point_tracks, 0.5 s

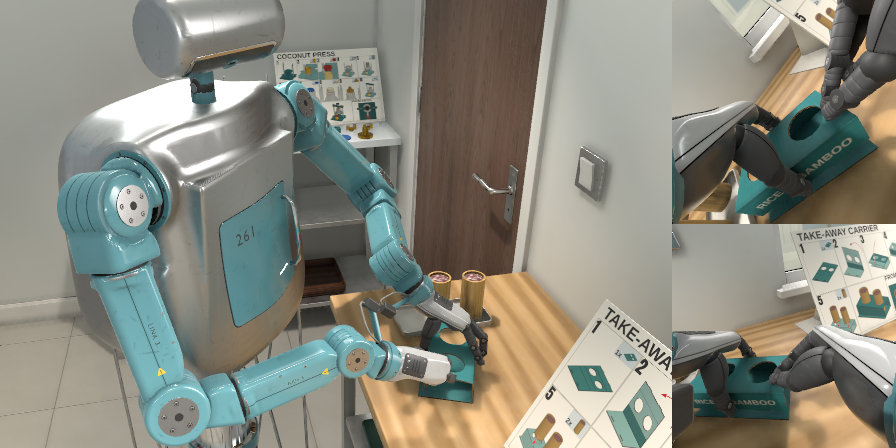R 184 258 1210, 34 26 90, 90 19 -39, 0, tips 18 39 125, 17 51 125, 6 44 74. L 221 255 1297, 9 90 43, -98 -1 22, 92, tips 15 5 124, 21 -104 125, 4 -101 126. Base. Camera 843, -1 -89 -45
0: (422.3, 361.6, 1.101)
1: (432.0, 364.9, 1.214)
2: (442.6, 367.9, 1.206)
3: (0.018, 0.039, 0.125)
4: (0.017, 0.051, 0.125)
5: (0.006, 0.044, 0.074)
10: (448.8, 302.4, 1.245)
11: (420.4, 353.5, 1.309)
12: (479.4, 356.7, 1.285)
13: (0.015, 0.005, 0.124)
14: (0.021, -0.104, 0.125)
15: (0.004, -0.101, 0.126)
base: (0.000, 0.000, 0.000)

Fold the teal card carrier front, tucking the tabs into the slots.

0: (423.1, 367.7, 1.107)
1: (432.5, 370.8, 1.220)
2: (443.1, 373.8, 1.212)
3: (0.015, 0.042, 0.124)
4: (0.017, 0.052, 0.125)
5: (0.006, 0.044, 0.075)
10: (448.4, 304.5, 1.248)
11: (425.0, 355.8, 1.310)
12: (475.8, 358.1, 1.288)
13: (0.016, -0.002, 0.125)
14: (0.021, -0.098, 0.127)
15: (0.004, -0.100, 0.126)
